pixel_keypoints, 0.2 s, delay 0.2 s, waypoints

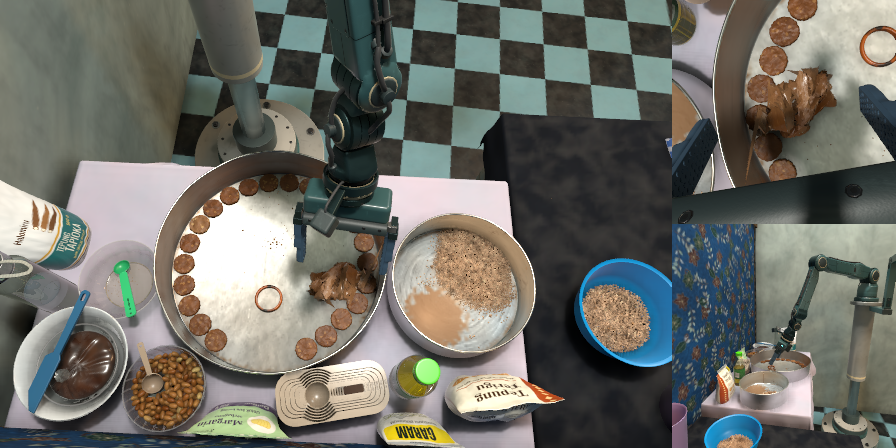R 9 50 687, -6 76 65, -99 -15 7, 110. Camera 1262, 2 -38 -93

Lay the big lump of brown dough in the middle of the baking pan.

R510450507544561503460543497
